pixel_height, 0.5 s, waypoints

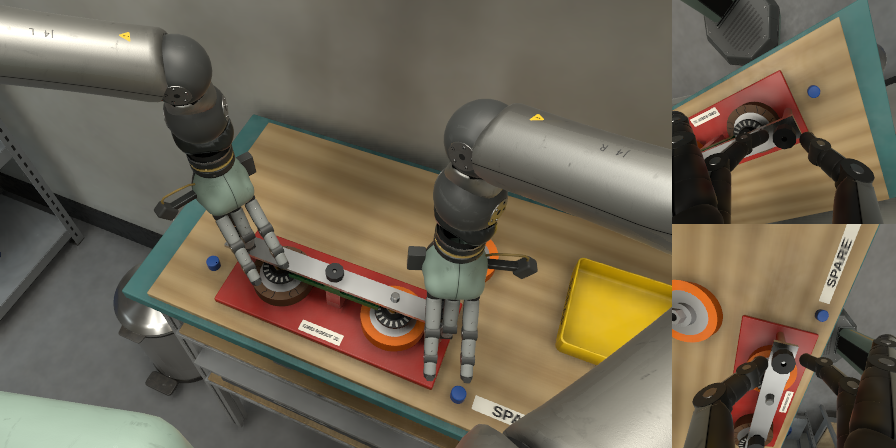R 123 713 358, -1 100 -7, -7 -7 -99, 35, tips 0 -28 145, 23 99 133, 0 26 147, -23 99 133. L -178 712 495, 4 100 -7, -58 8 81, 35, tips 0 27 145, 23 -102 130, 0 -25 146, -23 -102 130. Base. Camera 838, -3 82 58, 100 4 0

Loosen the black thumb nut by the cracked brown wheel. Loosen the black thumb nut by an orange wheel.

R443309125500634501501t500499500i500503497m500500500r500504496 L235231125500629499501t500500500i500500499m500501500 B500500500
